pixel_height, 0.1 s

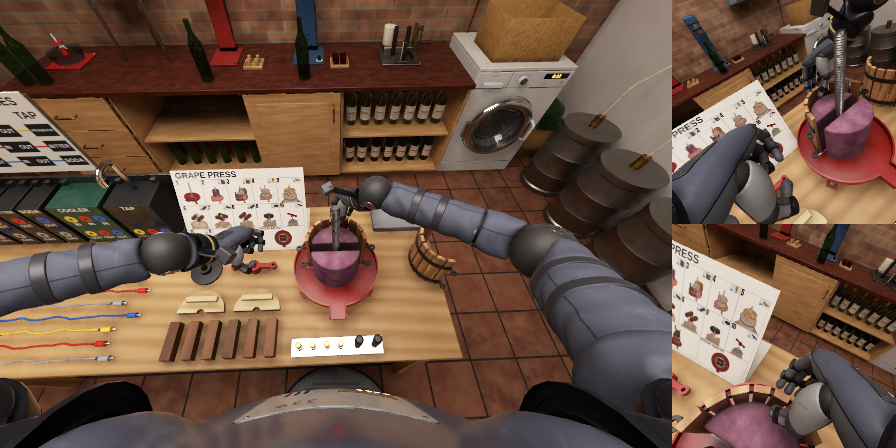R -2 609 445, -32 93 -17, -12 13 98, 22, tips 15 28 124, 21 65 125, 4 64 125, -13 65 121, -27 63 109. L -190 564 291, 30 95 -7, -24 0 -97, 14, tips 17 -26 107, 17 -67 108, 6 -44 74, -10 -40 66, -21 -39 60. Base. Head 0 55. Camera 831, 0 82 57, 100 0 0

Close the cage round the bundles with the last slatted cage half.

R334218223500500500499t500500500i500500500m500500500r500501500l499504500 L258257267500500500501t500500500i500500500m499500500r500500500l500500500 B500500500
